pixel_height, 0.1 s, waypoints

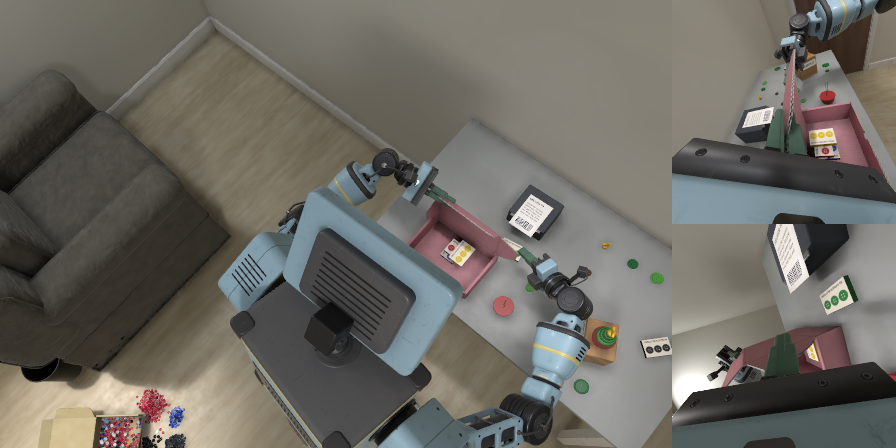R 288 1535 475, -43 43 80, 23 90 -36, 0. L 95 1453 606, 81 30 -50, -58 52 -63, 3. Base. Camera 1689, -14 92 36, 99 15 0

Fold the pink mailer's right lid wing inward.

R517249151504500505500 L449202233500500500497 B500500500
